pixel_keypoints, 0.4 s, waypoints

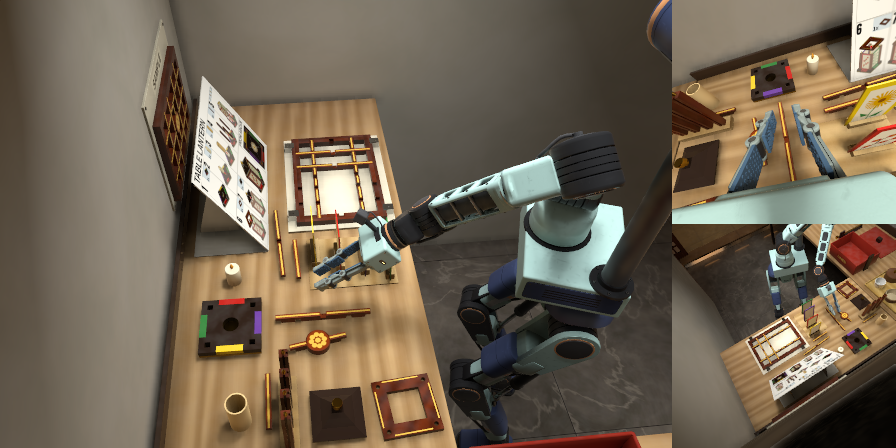R -26 115 1287, -77 47 42, -9 -74 67, 30. Base. Camera 1173, 0 -67 -74

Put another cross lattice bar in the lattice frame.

R529581536489630536487603536 B500500500
